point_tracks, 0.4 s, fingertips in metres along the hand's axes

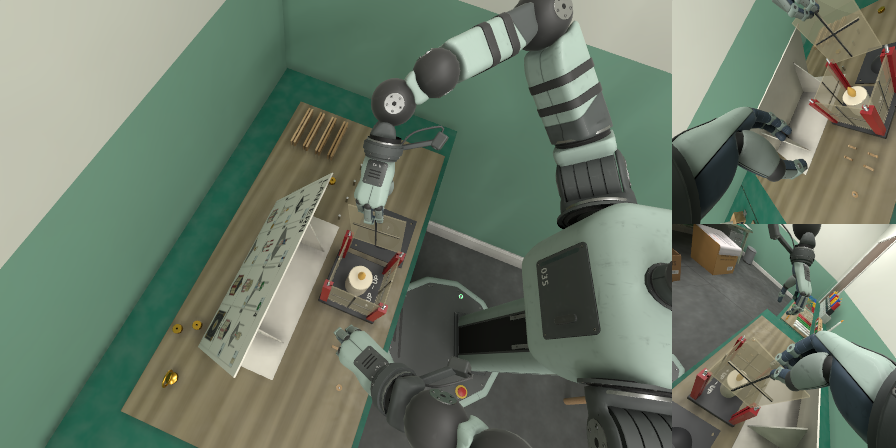R 77 -16 625, 8 53 84, -40 79 -46, 0, tips 12 35 104, 20 44 105, 5 44 105, -9 36 47. L 38 212 556, -9 38 92, 68 70 -22, 39, tips 13 -14 104, 20 -66 105, 6 -66 105, -8 -34 55. Base. Camera 880, 8 -38 -92
0: (378.4, 172.0, 0.524)
1: (378.4, 210.3, 0.630)
2: (374.7, 218.7, 0.620)
3 thumb: (0.012, 0.035, 0.104)
4 index: (0.020, 0.044, 0.105)
5 middle: (0.005, 0.044, 0.105)
6 ring: (-0.009, 0.036, 0.047)
10: (371.8, 348.4, 0.446)
11: (370.5, 365.4, 0.549)
12: (345.8, 337.2, 0.563)
13 thumb: (0.013, -0.014, 0.104)
14 index: (0.020, -0.066, 0.105)
15 middle: (0.006, -0.066, 0.105)
16 ring: (-0.008, -0.034, 0.055)
base: (0.000, 0.000, 0.000)

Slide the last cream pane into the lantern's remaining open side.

0: (383.8, 177.2, 0.523)
1: (379.3, 213.5, 0.631)
2: (375.8, 221.9, 0.621)
3 thumb: (0.020, 0.076, 0.072)
4 index: (0.013, 0.019, 0.089)
5 middle: (0.003, 0.022, 0.089)
10: (371.9, 348.6, 0.446)
11: (370.7, 365.6, 0.549)
12: (345.8, 337.3, 0.563)
14 index: (0.021, -0.066, 0.105)
